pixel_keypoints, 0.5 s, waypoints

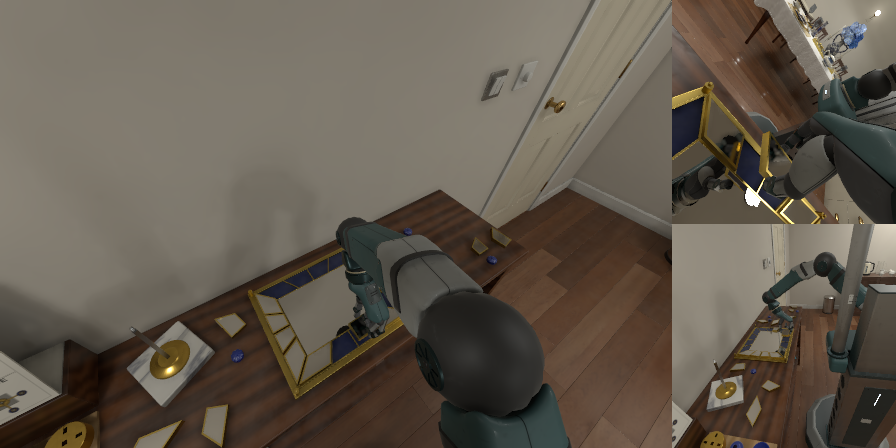R 70 243 657, -20 73 65, 54 64 -55, 27, tips 15 18 125, 15 74 125, 7 45 63. Base. Head 57 46. Camera 1514, 0 -70 -72

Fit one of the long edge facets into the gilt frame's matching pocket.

R544609529525641519532657532t501511499i501489498m500499500 B500500500 E500500
